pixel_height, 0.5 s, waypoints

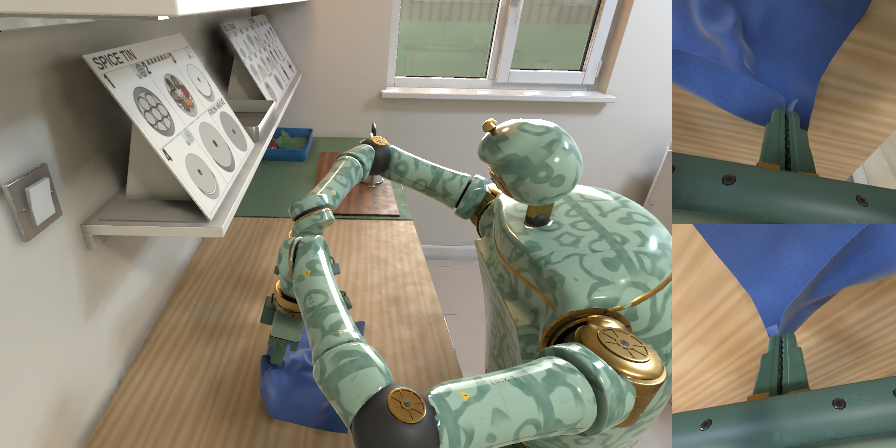R -87 577 766, -22 97 13, -50 0 -86, 2. L -93 564 559, -25 97 2, -4 1 -100, 2. Base. Camera 676, 1 47 88, 100 -2 0

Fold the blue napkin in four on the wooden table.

R285288102500500501499 L271354113500500501499 B500500500
